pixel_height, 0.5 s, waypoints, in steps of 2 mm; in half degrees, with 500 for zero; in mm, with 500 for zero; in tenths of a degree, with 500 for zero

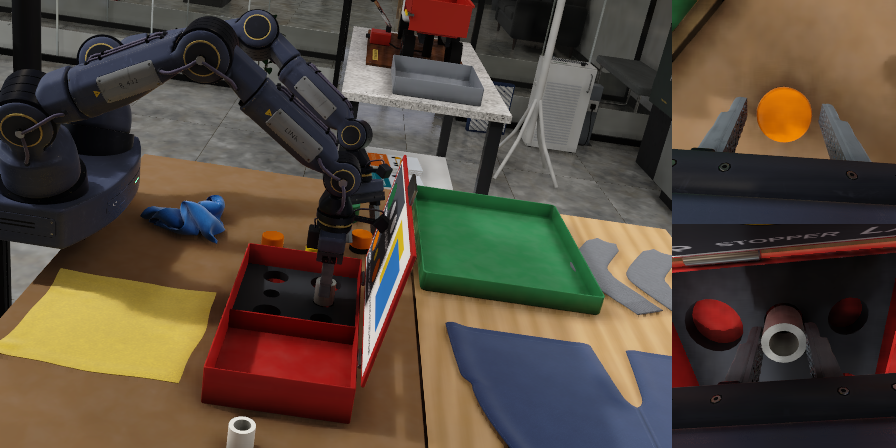R 74 694 1326, 0 100 0, -5 0 -100, 36. L 154 716 1625, 20 94 -28, -81 0 -58, 66. Base. Camera 1573, 5 39 92, 99 -13 0

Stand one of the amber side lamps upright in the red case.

R324290433500500500490 L360234429500500500471 B500500500
